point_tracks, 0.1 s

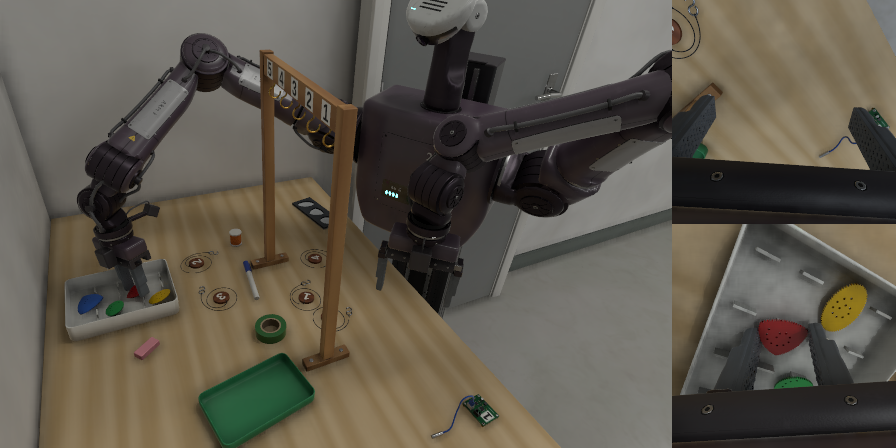R -425 134 938, 9 87 48, 86 18 -49, 39. L 138 118 789, -7 84 54, 95 22 -21, 110. Base. Camera 676, 7 -84 -55
0: (116.0, 237.7, 0.881)
1: (125.7, 282.7, 0.953)
2: (143.5, 289.7, 0.924)
10: (424.8, 234.0, 0.723)
11: (449.4, 298.6, 0.775)
12: (377.1, 280.6, 0.802)
base: (0.000, 0.000, 0.000)

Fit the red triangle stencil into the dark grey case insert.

0: (115.9, 235.6, 0.878)
1: (126.1, 281.0, 0.950)
2: (143.0, 287.7, 0.923)
10: (424.7, 234.0, 0.723)
11: (449.3, 298.6, 0.775)
12: (377.0, 280.6, 0.802)
